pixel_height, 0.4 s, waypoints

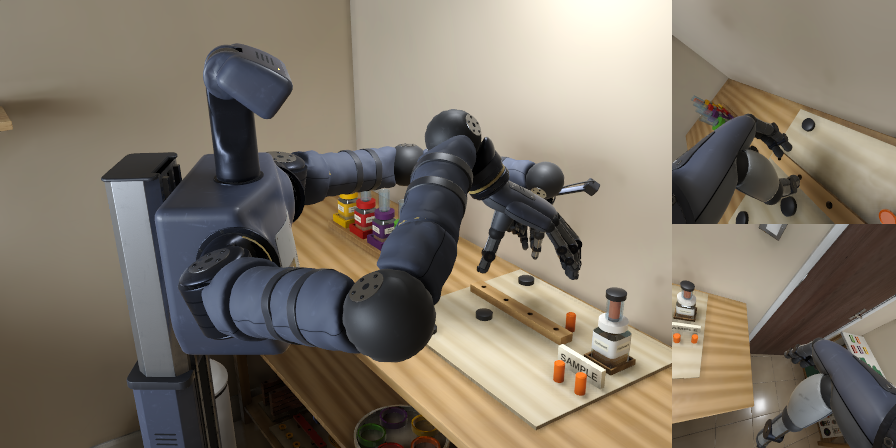R 244 469 932, 0 100 0, 100 0 -9, 96, tips 15 -12 123, 21 106 124, 4 106 125, -13 107 122, -28 104 102. L 394 692 1458, -1 100 0, 3 0 -100, 32, tips 15 -23 124, 24 -70 125, 6 -70 125, -9 -40 66, -21 -39 60. Base. Camera 857, -2 39 92, 100 5 0

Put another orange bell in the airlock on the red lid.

R525264389500500500500 L566280122500484500501t500500500i500501500m500500500r500500500l500500500 B500500500
